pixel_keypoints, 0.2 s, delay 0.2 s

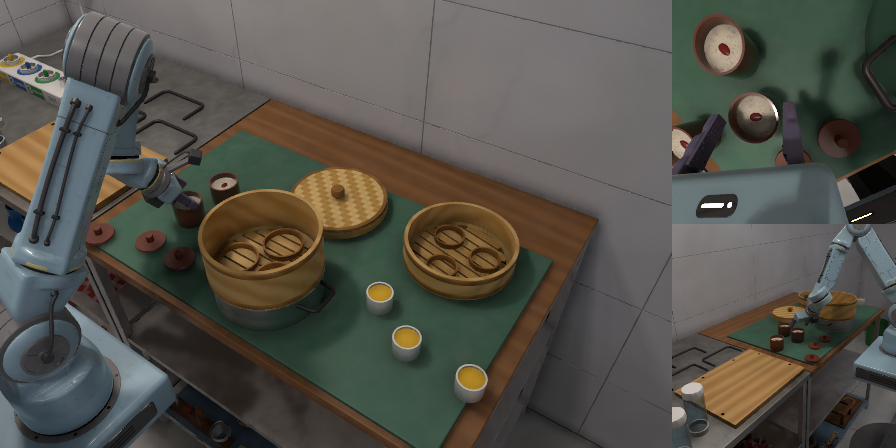R -299 -44 1203, 52 41 75, 48 59 -65, 72. Camera 865, -3 -73 -68

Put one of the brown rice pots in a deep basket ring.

R314440520349461519364498521
